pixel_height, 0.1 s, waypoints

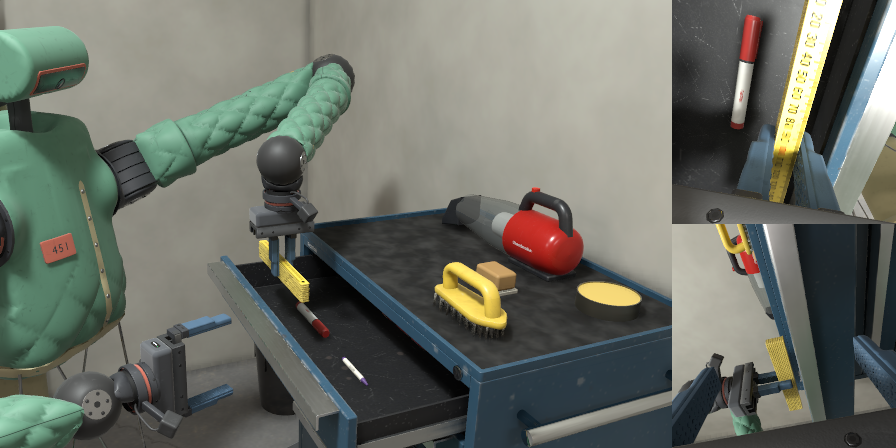R -159 523 920, 75 0 66, 0 100 0, 110. L -89 490 1198, 0 100 1, -91 1 -41, 17. Camera 606, 1 32 95, 100 -2 0

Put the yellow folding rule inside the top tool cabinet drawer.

R222356083500499500500 L281284081500500500485
